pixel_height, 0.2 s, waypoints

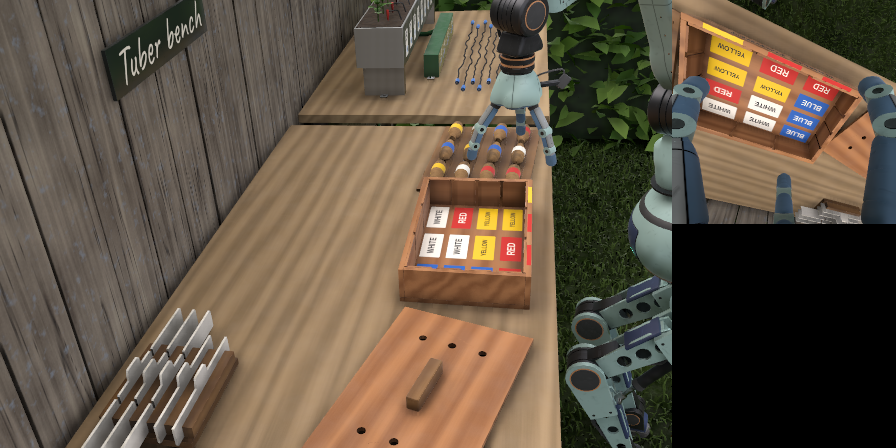R 282 600 1268, 0 100 0, -35 0 -94, 142, tips 0 -82 147, 71 41 147, -71 41 147. Base. Camera 846, -4 50 86, 100 9 0

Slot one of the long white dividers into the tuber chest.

R513154228
